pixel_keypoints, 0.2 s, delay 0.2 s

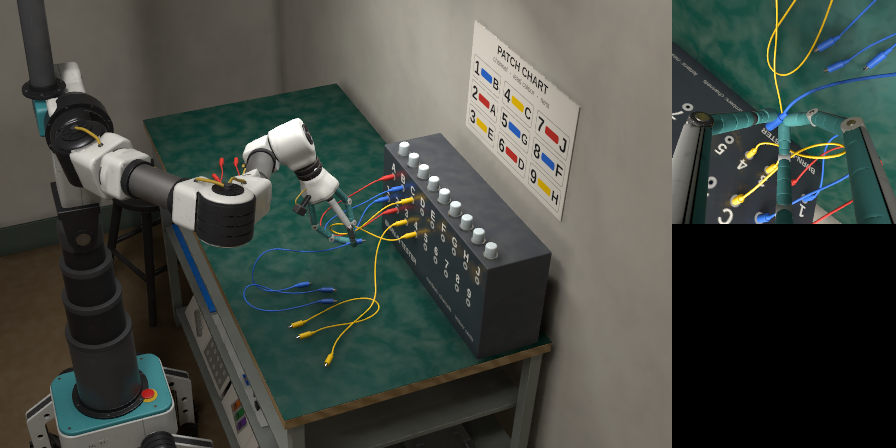R 31 37 2216, 42 72 55, -46 -36 82, 5, tips 0 -15 197, 3 4 196, -5 4 198. Base. Camera 1489, 0 -81 -59

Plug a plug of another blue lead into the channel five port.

R537481510562540510557536507t500514496i487492493m518488490 B500500500
